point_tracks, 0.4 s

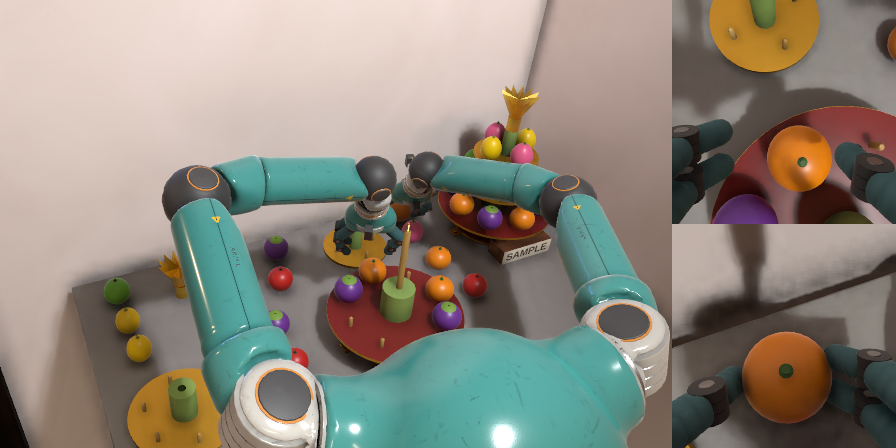R 147 -34 1580, -14 31 94, 99 -5 16, 45, tips 0 -31 145, 12 31 147, -12 31 146. L 60 43 1309, 0 49 87, 99 11 -6, 61, tips 0 40 146, 12 -39 147, -12 -39 147. Base. Camera 967, 6 -79 -61
0: (412.0, 189.6, 1.467)
1: (385.6, 208.9, 1.575)
2: (413.0, 207.6, 1.585)
3: (0.000, -0.031, 0.145)
4: (0.012, 0.031, 0.147)
5: (-0.012, 0.031, 0.146)
10: (369.8, 213.5, 1.205)
11: (388.2, 247.9, 1.307)
12: (345.4, 243.1, 1.312)
13: (0.000, 0.040, 0.146)
14: (0.012, -0.039, 0.147)
15: (-0.012, -0.039, 0.147)
base: (0.000, 0.000, 0.000)

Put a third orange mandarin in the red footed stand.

0: (405.7, 183.5, 1.414)
1: (381.9, 203.8, 1.523)
2: (404.0, 202.8, 1.531)
3: (0.000, -0.018, 0.142)
4: (0.012, 0.020, 0.145)
5: (-0.012, 0.020, 0.144)
10: (324.7, 201.1, 1.249)
11: (346.9, 236.0, 1.350)
12: (305.4, 230.5, 1.357)
14: (0.012, -0.040, 0.147)
